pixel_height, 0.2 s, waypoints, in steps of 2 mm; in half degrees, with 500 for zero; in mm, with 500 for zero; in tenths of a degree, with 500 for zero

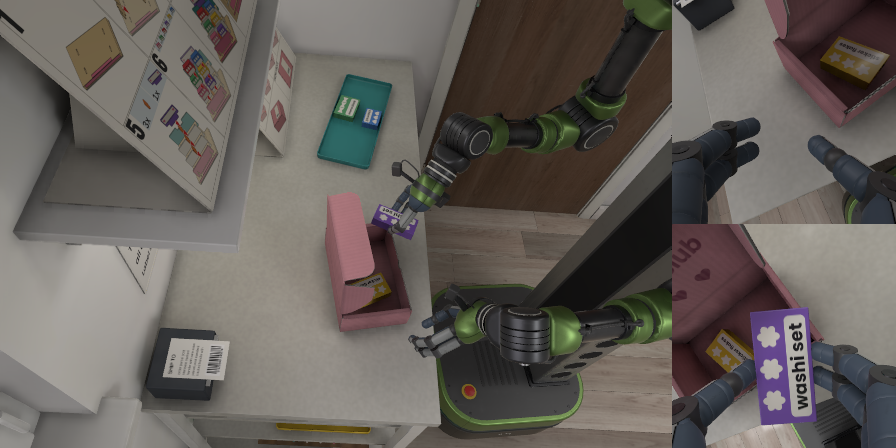R 191 873 598, -35 94 1, 37 13 92, 42, tips 0 -30 145, 12 30 146, -12 29 147. L 233 908 354, -64 77 7, 47 32 82, 41, tips 0 29 146, 12 -28 147, -12 -29 147. Base. Camera 1823, 6 83 55, 100 -7 0

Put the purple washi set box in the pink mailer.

R375240448504498494485t500509498i500492498m500491498 L423332458500500500499t500500500i500500500m500500500
